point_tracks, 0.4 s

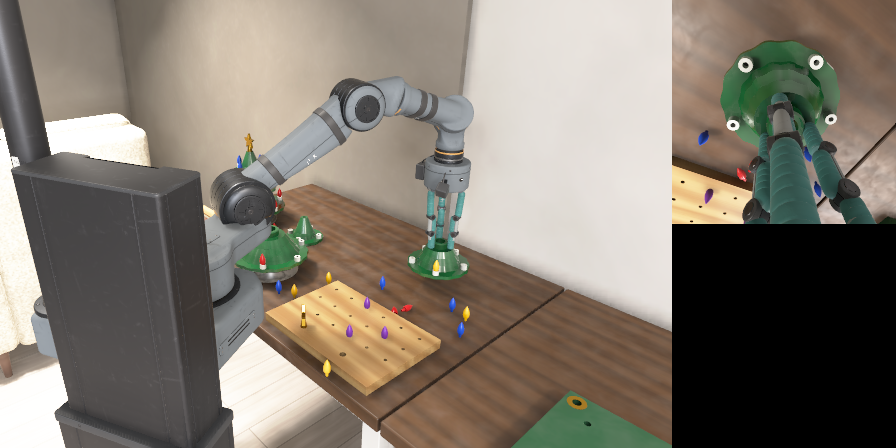R 248 38 1256, -1 91 41, 90 -17 40, 36. Base. Camera 664, 1 -91 -41
0: (444.1, 192.0, 1.207)
1: (429.7, 241.4, 1.245)
2: (449.0, 237.0, 1.268)
base: (0.000, 0.000, 0.000)

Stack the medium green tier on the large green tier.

0: (408.2, 168.8, 1.198)
1: (396.3, 219.0, 1.238)
2: (413.0, 215.7, 1.257)
